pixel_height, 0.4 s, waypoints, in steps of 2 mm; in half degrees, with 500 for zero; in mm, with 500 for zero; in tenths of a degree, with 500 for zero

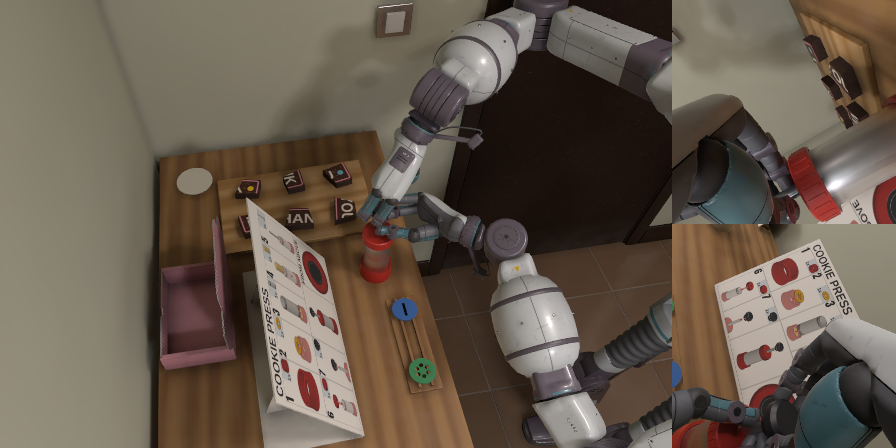R 89 932 745, -21 97 14, -56 -1 -83, 32, tips 21 32 153, 31 85 154, 6 82 154. L 93 988 746, -98 5 -19, 19 -1 -98, 5, tips 22 -45 152, 29 -70 154, 6 -71 153. Base. Camera 2022, 0 80 60, 100 0 0

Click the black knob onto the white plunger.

R380208542500500500485t506546481i498468488m501484494 L382223517500500500495t505462480i500529486m500514494 B500500500
